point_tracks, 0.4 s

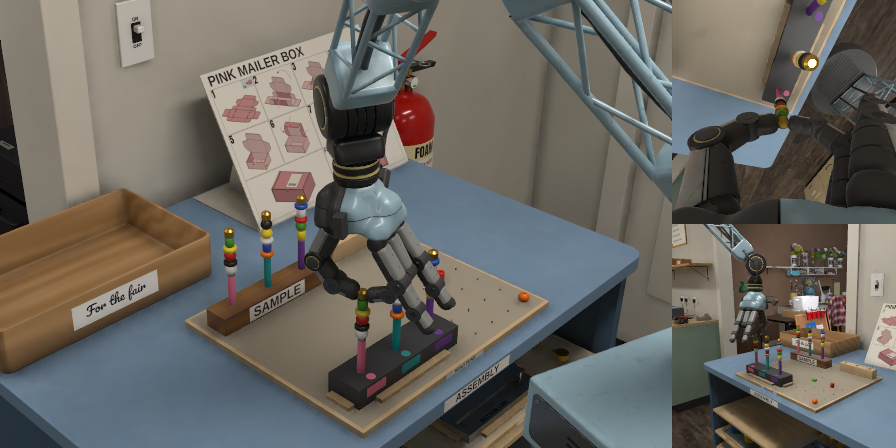R 38 98 1365, 6 89 45, 91 14 -40, 10, tips 0 -18 157, 30 105 172, 0 15 160, -30 101 174. Camera 919, 1 -87 -49
0: (358.2, 216.5, 1.310)
1: (353.0, 294.2, 1.371)
2: (373.1, 297.9, 1.359)
3: (0.000, -0.018, 0.157)
4: (0.030, 0.105, 0.172)
5: (0.000, 0.015, 0.160)
6: (-0.030, 0.101, 0.174)

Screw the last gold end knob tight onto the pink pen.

0: (358.2, 215.3, 1.309)
1: (352.2, 293.1, 1.370)
2: (374.4, 296.4, 1.358)
3: (0.000, -0.019, 0.157)
4: (0.030, 0.106, 0.172)
5: (0.000, 0.016, 0.160)
6: (-0.030, 0.102, 0.174)
